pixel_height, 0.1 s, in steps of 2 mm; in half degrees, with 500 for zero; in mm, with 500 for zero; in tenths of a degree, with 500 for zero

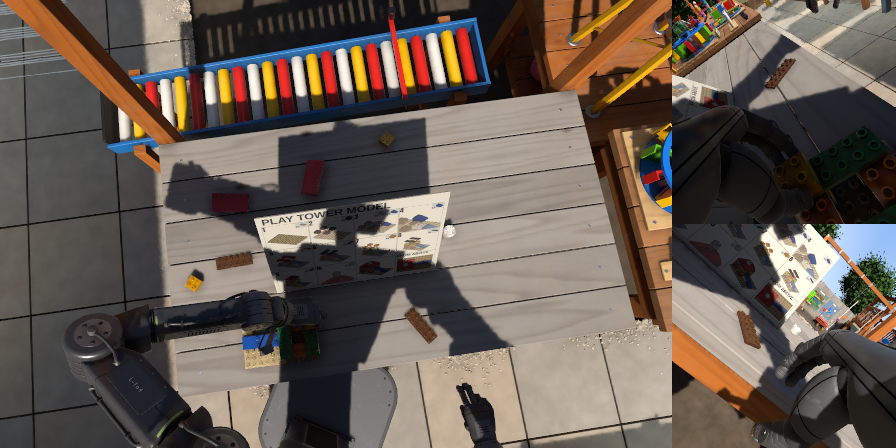R 322 1123 -233, -6 93 37, -13 -38 92, 42, tips 13 12 105, 19 67 106, 5 67 105, -8 34 55, -18 33 50. L -51 1103 -49, 3 98 -17, -99 1 -15, 28, tips 15 -18 105, 23 -58 105, 7 -58 105, -8 -36 47, -18 -35 43. Base. Camera 1933, 1 98 17, 100 -1 0

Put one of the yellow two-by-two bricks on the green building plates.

R478378411491504499499t500500500i500501500m500500500r500500500l500500500 L308320416500500500501t500501500i502499500m500499500r499500501l500500500 B500500500
